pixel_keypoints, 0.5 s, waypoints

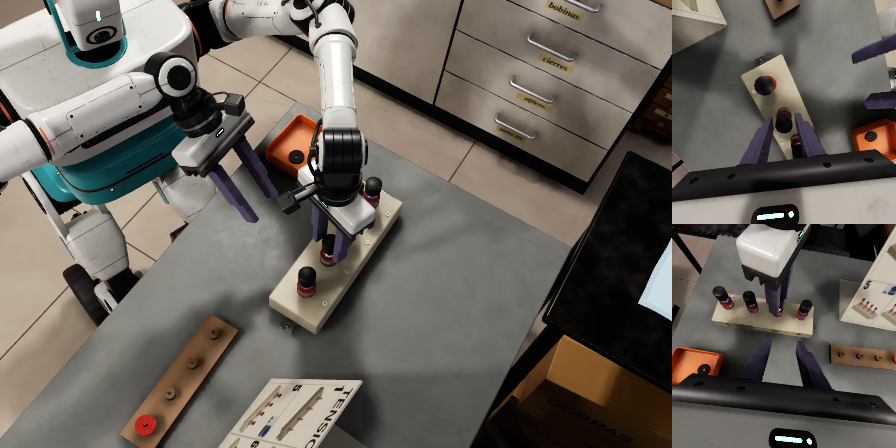R -126 -34 1151, 43 69 57, -53 71 -46, 46. L -10 34 1177, -7 51 86, -65 -67 35, 40. Base. Camera 1135, 6 -51 -86

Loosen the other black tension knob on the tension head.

R385385500 L497477506501511509486553502 B499500500
